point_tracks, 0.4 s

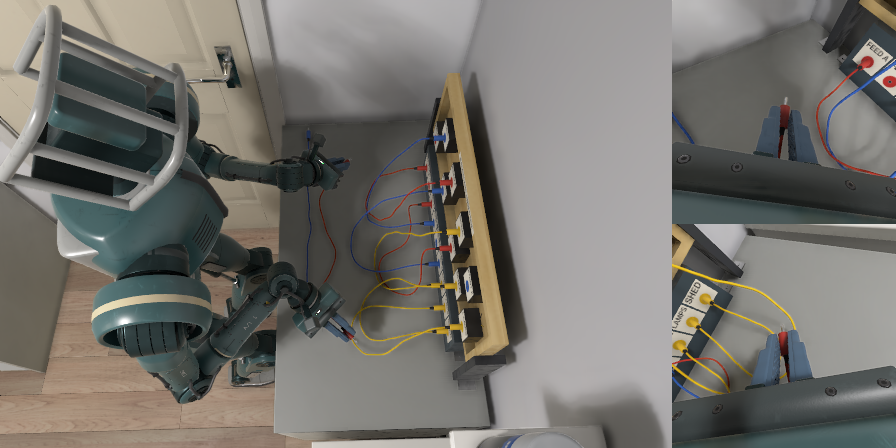R 24 247 1077, 65 63 42, -68 73 -3, 11. L 18 -161 1273, 60 -24 76, 68 65 -33, 11. Base. Camera 1173, -3 -43 -90
0: (310.1, 302.5, 1.026)
1: (350.4, 327.1, 1.078)
2: (341.1, 337.2, 1.077)
10: (313.1, 169.8, 1.181)
11: (345.6, 166.4, 1.268)
12: (337.7, 159.4, 1.278)
base: (0.000, 0.000, 0.000)

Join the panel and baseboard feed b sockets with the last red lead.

0: (310.7, 284.9, 1.006)
1: (355.8, 297.3, 1.067)
2: (351.2, 304.6, 1.070)
10: (309.7, 177.6, 1.150)
11: (346.7, 179.7, 1.228)
12: (343.0, 173.8, 1.236)
